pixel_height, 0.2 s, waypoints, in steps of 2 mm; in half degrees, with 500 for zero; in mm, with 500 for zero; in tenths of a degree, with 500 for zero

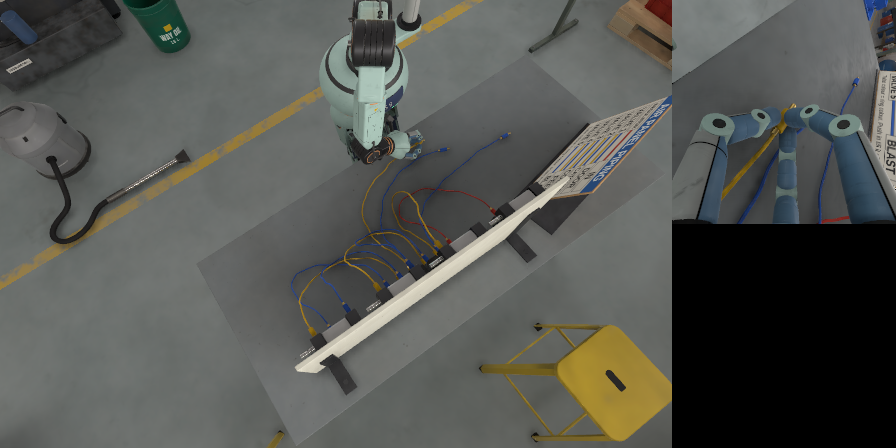R 181 1197 763, 70 58 42, 70 -40 -60, 8, tips 0 -12 145, 9 4 143, -11 11 145. Base. Camera 2083, -8 93 36, 100 8 0

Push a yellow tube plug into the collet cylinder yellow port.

R416138455500500500499t500501499i502501501m500497499 B500500500
